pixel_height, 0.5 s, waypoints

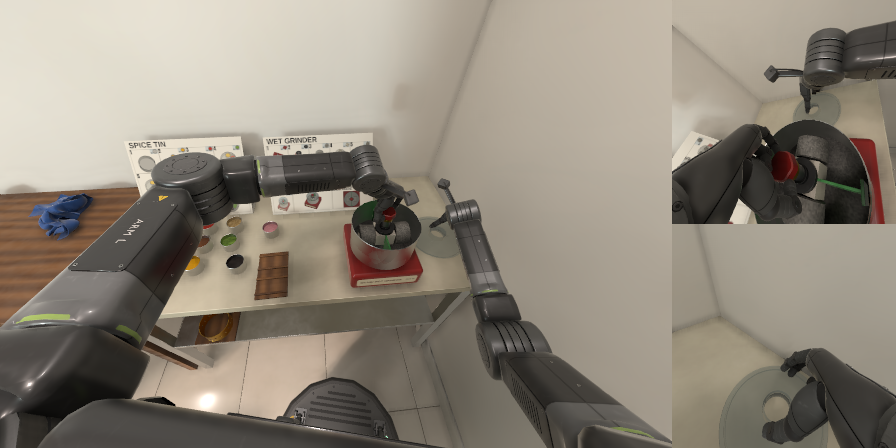R 378 573 544, -19 89 42, 92 1 40, 76, tips 15 1 125, 24 92 126, 6 92 126, -10 40 66, -22 39 60. L 142 448 449, 0 100 0, -71 0 -71, 23, tips 19 -21 107, 16 -73 108, 6 -45 63, -10 -43 56, -22 -42 51. Base. Head 7 47. Camera 660, 0 73 68, 100 0 0

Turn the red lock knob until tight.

R443221087500500500499t500500500i500500500m500500500r500500500l500500500 L386215213500501500507t499505500i500496499m500500500r500500500l501500500 B500500500
